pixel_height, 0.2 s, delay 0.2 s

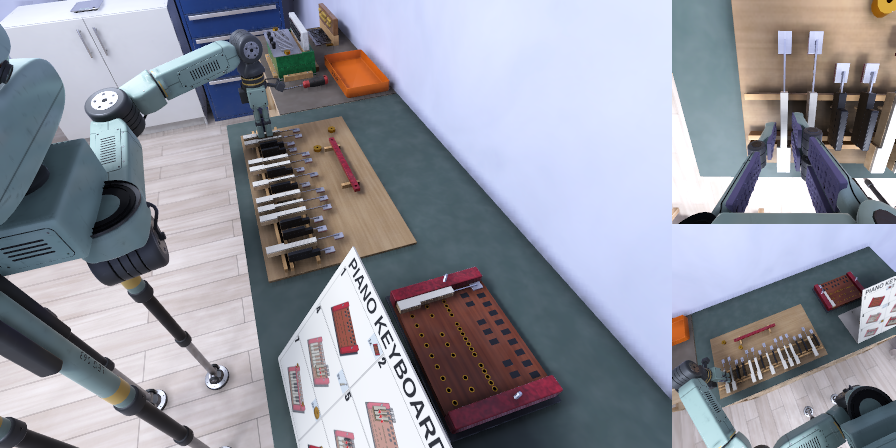R -251 588 964, 0 100 0, 29 0 -96, 19. Base. Camera 641, -3 73 68, 100 4 0

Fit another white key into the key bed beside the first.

R263129050500501500481 B500500500
